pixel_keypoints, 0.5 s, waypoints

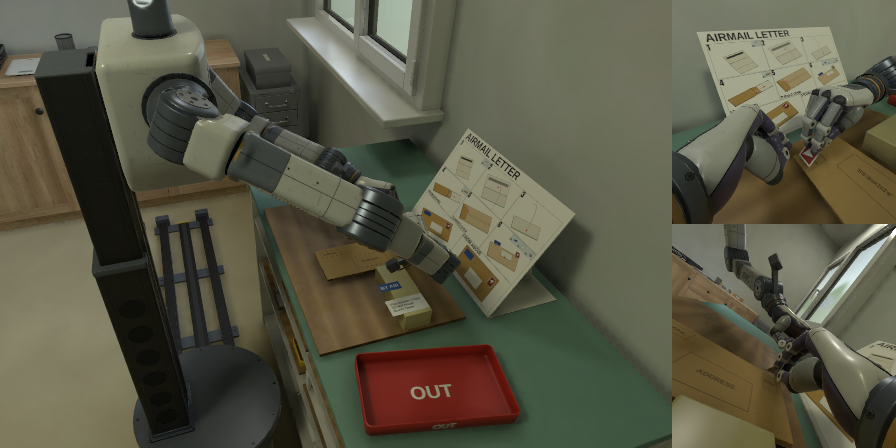R 146 26 1303, -25 19 95, -22 -97 13, 0, tips 15 41 124, 23 53 125, 6 53 124, -10 43 56, -22 42 51. L 146 -13 1338, 33 94 3, -94 33 10, 0, tips 21 -44 80, 17 -48 124, 7 -44 74, -10 -40 66, -23 -38 59. Base. Camera 854, 2 -80 -60

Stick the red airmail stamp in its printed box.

R572505503555523503552512503t501505498i500497499m500498499r500499500l501499501 L536434496548499496555495496t500500500i500500500m500500500r500500500l500500500 B500501500
